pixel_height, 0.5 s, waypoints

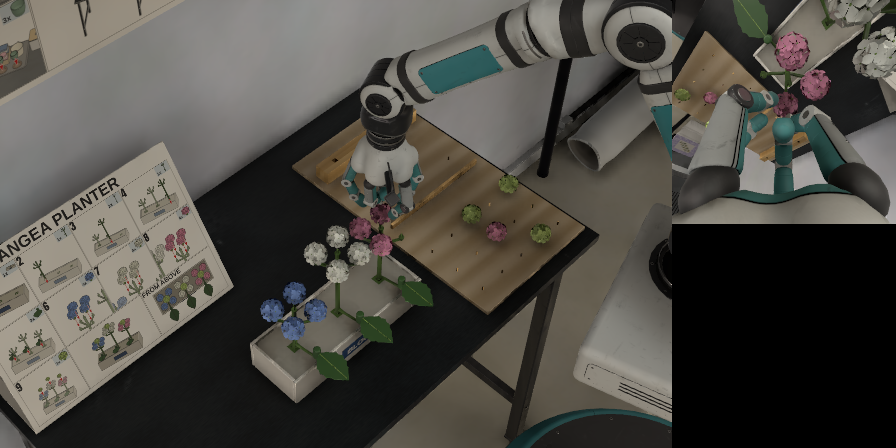R 74 1324 1180, 0 100 0, -65 0 76, 36, tips 0 -24 147, -10 6 124, 18 25 147, 13 -18 98, -29 -9 147. Base. Camera 1545, 0 76 65, 100 0 0

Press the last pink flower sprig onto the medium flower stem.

R420191218499487500499t500500500i499500499m500500500r499501503l499500500 B500500500
